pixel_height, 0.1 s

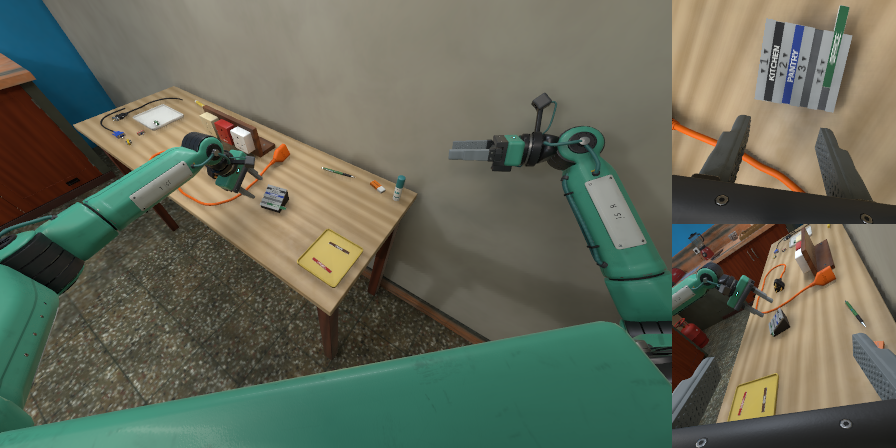R 280 345 499, -89 25 37, 44 36 82, 110. L -261 547 594, 31 89 33, -32 42 -85, 55. Camera 620, 0 78 63, 100 0 0

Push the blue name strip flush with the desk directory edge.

R456149275500500500500 L248181103495507486500
